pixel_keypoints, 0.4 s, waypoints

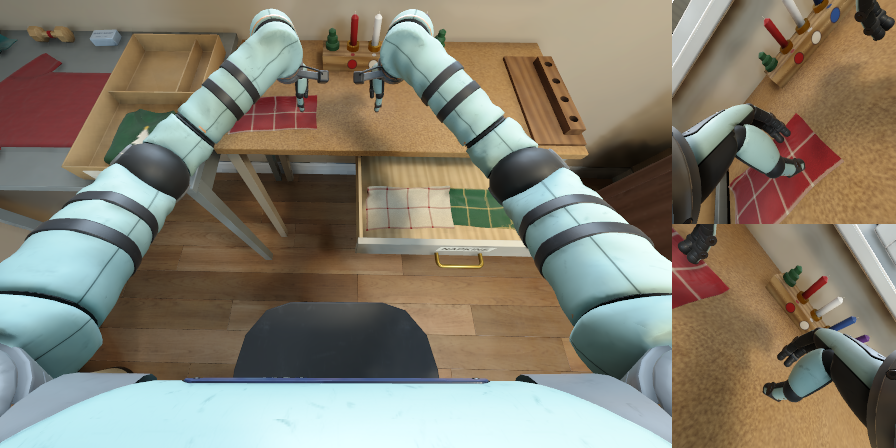R 100 -311 596, 0 42 91, -6 -91 42, 37, tips 13 15 104, 18 64 106, 3 64 105. L -83 -311 595, 0 42 91, -4 91 -42, 36, tips 13 -15 104, 18 -64 106, 3 -64 105. Base. Head 0 55. Camera 1257, 0 -37 -93

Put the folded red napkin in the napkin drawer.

R546237501539328498536301504t500500500i500500500m500500500 L458238501464326502466303501t500500500i500500500m500500500 B527608499
